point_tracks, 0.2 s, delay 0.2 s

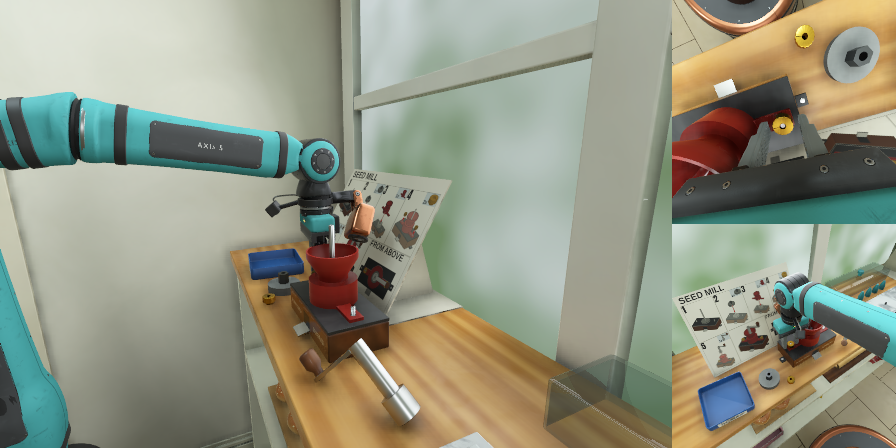R -36 95 726, 3 98 21, -29 -20 94, 39. Camera 334, -3 -98 -22
0: (314.9, 212.0, 0.701)
1: (321.0, 273.4, 0.699)
2: (314.2, 264.3, 0.754)

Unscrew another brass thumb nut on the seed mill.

0: (314.6, 211.8, 0.698)
1: (319.2, 271.4, 0.708)
2: (315.1, 266.0, 0.741)
